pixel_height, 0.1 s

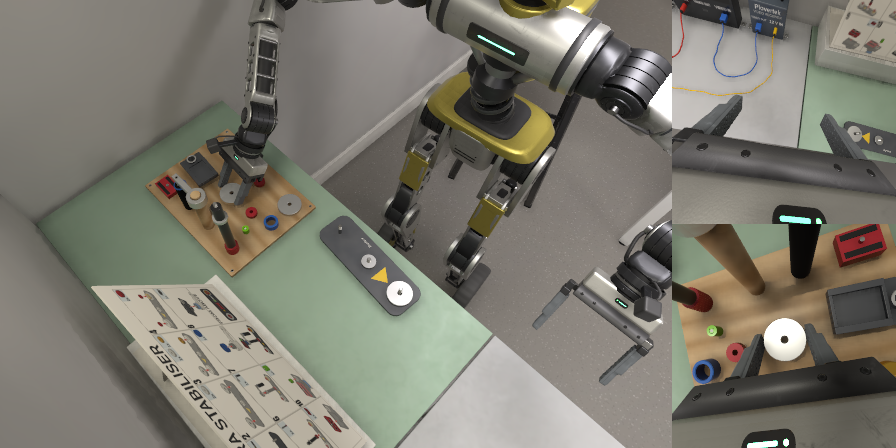R -245 981 635, -40 85 -35, -66 0 75, 56. L 376 758 201, -49 72 -49, -70 2 72, 110. Base. Camera 1004, 1 87 49, 100 -1 0

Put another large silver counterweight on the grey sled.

R236185052500492500489 L572347246 B500500500
